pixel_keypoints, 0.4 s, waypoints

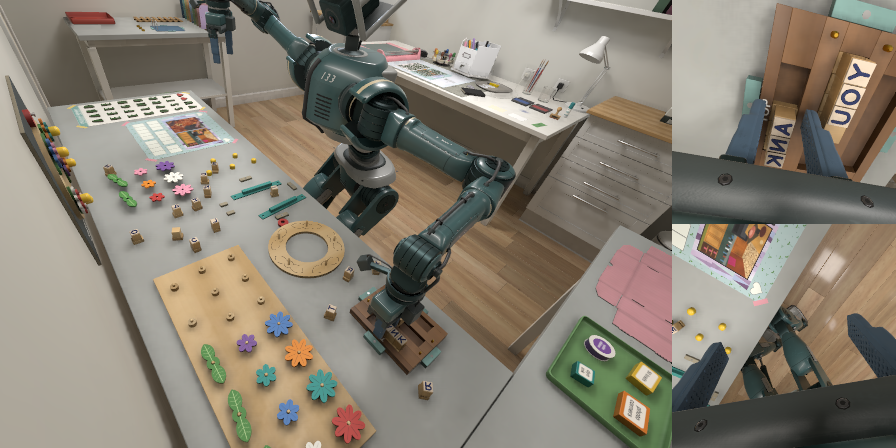R -381 -575 1044, -13 73 67, 9 -66 74, 110. L 104 210 635, -13 74 66, 76 -35 55, 34. Base. Camera 598, 13 -74 -66

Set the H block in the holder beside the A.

R383184500 L566574462558620468540641466 B500500500
